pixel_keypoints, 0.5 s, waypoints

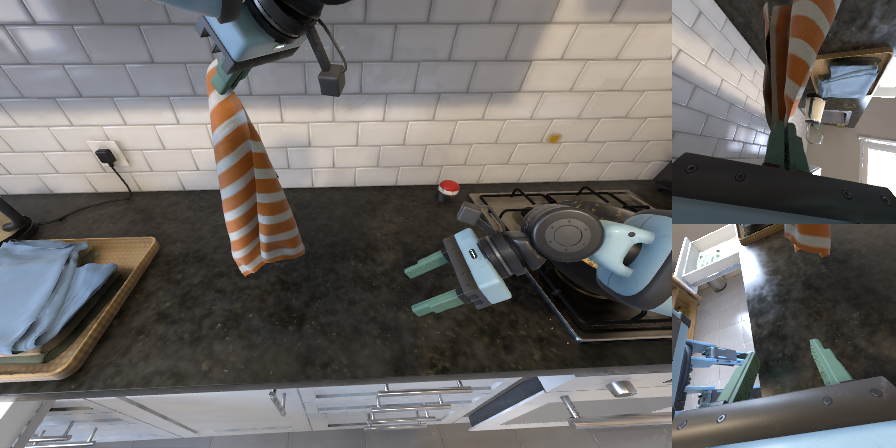R 138 111 420, -75 49 45, 7 -61 79, 66. L -148 -190 328, -70 17 69, -48 61 -63, 2. Base. Head 0 42. Camera 1410, 0 -74 -67

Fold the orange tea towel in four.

R651550500584628501575566501 L434240585380291560391287547 B500500500 E500499
